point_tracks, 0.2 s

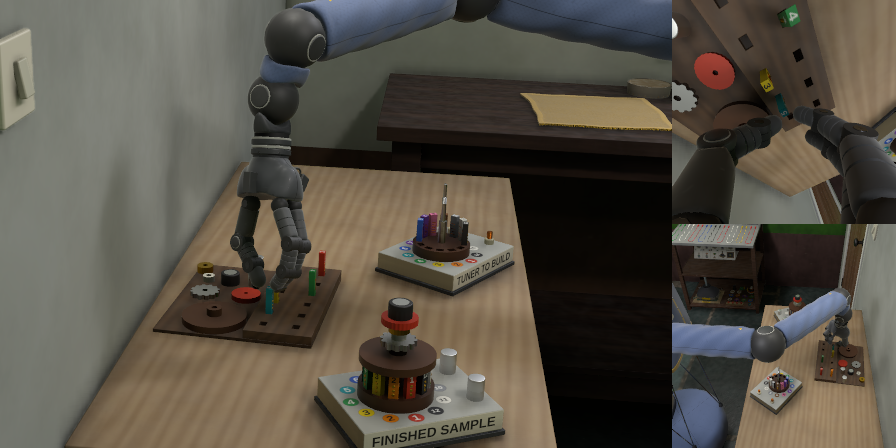R -106 76 1677, -5 100 2, 76 5 -64, 21, tips 0 -14 177, 15 20 178, -15 39 178. Base. Camera 718, 4 -94 -33
0: (268.0, 193.8, 1.674)
1: (254.5, 272.8, 1.690)
2: (274.2, 275.0, 1.664)
3: (0.000, -0.014, 0.177)
4: (0.015, 0.020, 0.178)
5: (-0.015, 0.039, 0.178)
base: (0.000, 0.000, 0.000)

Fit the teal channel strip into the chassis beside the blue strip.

0: (270.2, 201.4, 1.678)
1: (255.6, 279.9, 1.695)
2: (274.7, 282.5, 1.667)
3: (0.000, -0.013, 0.176)
